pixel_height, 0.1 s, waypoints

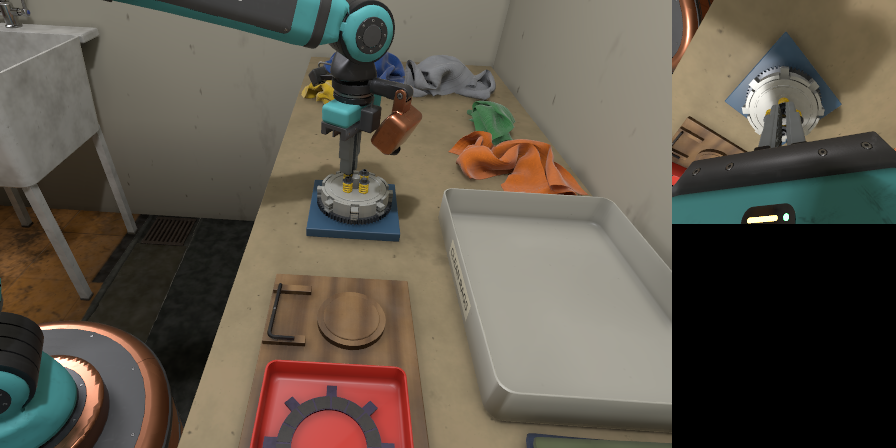R 36 365 651, 0 100 1, 55 0 84, 8. Camera 460, 2 61 79, 100 -4 0

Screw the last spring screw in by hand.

R348163095499569499492
